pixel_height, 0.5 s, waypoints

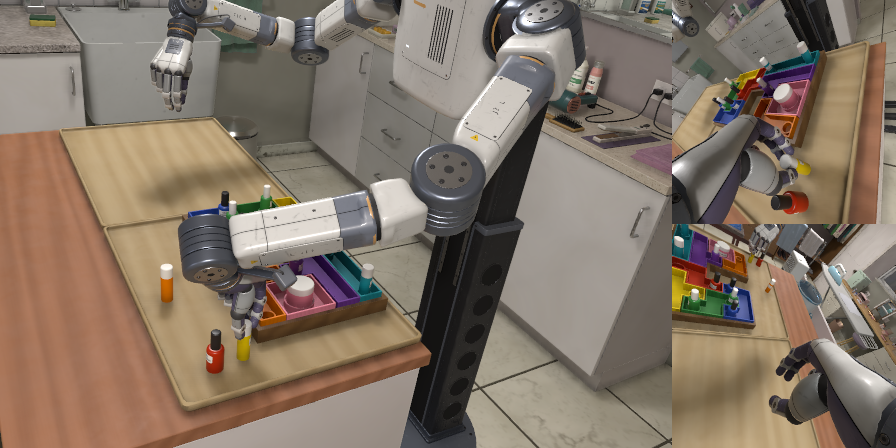R -299 517 1393, 0 100 0, -14 0 -99, 28, tips 15 25 124, 24 69 125, 6 69 125, -10 40 66, -21 39 60. L -67 642 784, 1 100 0, -28 0 -96, 16, tips 15 -31 125, 24 -62 125, 7 -61 126, -10 -40 66, -21 -39 59. Base. Camera 715, 6 49 87, 99 -12 0

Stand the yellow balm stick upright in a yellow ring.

R177101197500500500501t500500500i500500500m500500500r500500500l500500500 L244317085500500500484t501488496i499504499m499505497r500500496l501500497
